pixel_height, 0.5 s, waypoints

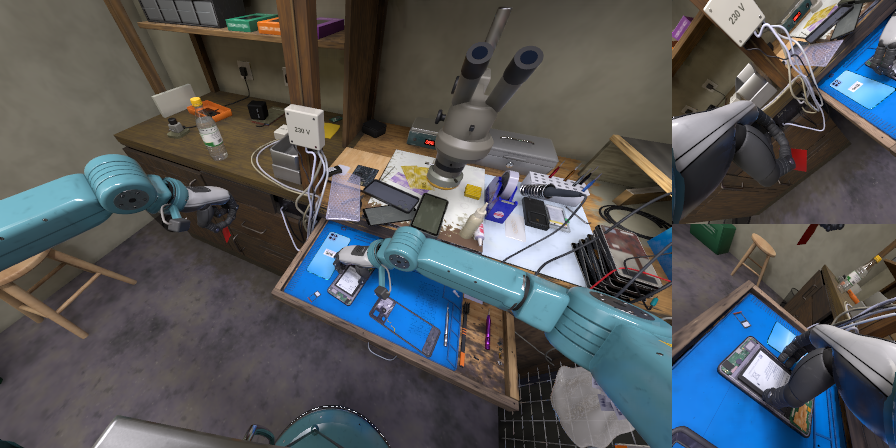R 41 559 305, -1 100 1, -82 -1 57, 48, tips 16 15 125, 21 78 125, 5 77 125. L -264 409 355, -1 100 0, -42 0 -91, 0, tips 17 -40 106, 19 -51 109, 7 -45 63. Base. Camera 584, 0 75 66, 100 0 0

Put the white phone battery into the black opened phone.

R350273028500500500492t499505499i500495500m500494500 L226224175t503485494i506520476m500500500 B500500500
